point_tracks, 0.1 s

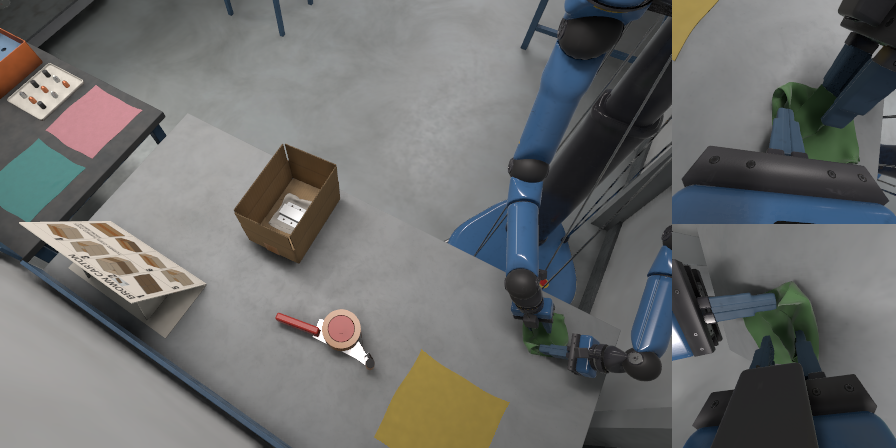R 565 282 1170, 50 61 62, -79 2 62, 33. L 574 344 1155, -59 9 81, 33 -88 34, 0. Base. Camera 1239, -5 -43 -90
0: (529.8, 303.6, 1.096)
1: (549.6, 326.1, 1.154)
2: (528.8, 323.6, 1.186)
10: (592.3, 355.9, 1.059)
11: (545.7, 345.4, 1.159)
12: (544.5, 352.5, 1.152)
base: (0.000, 0.000, 0.000)

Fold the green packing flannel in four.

0: (529.9, 303.7, 1.096)
1: (549.8, 326.1, 1.154)
2: (529.0, 323.6, 1.187)
10: (591.7, 355.9, 1.061)
11: (545.2, 345.3, 1.161)
12: (544.1, 352.5, 1.154)
